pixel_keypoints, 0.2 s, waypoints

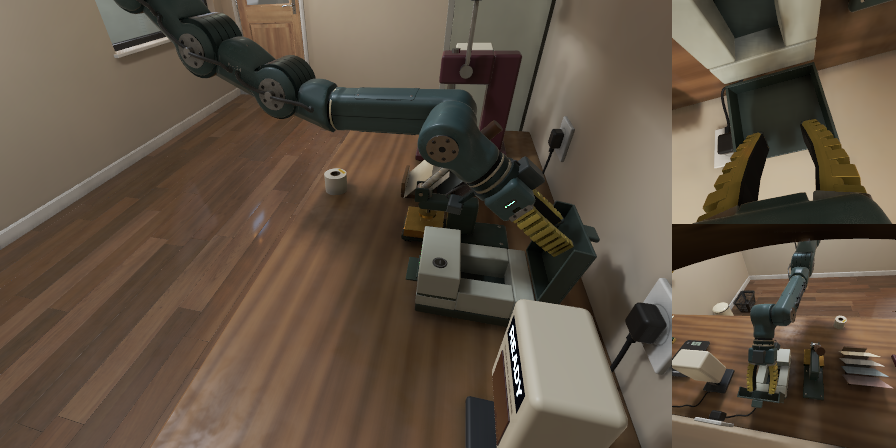R 336 16 543, 78 60 19, 26 -58 77, 45. Base. Camera 514, -6 -80 -59

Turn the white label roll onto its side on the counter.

R634432522690537506678478558 B500500500
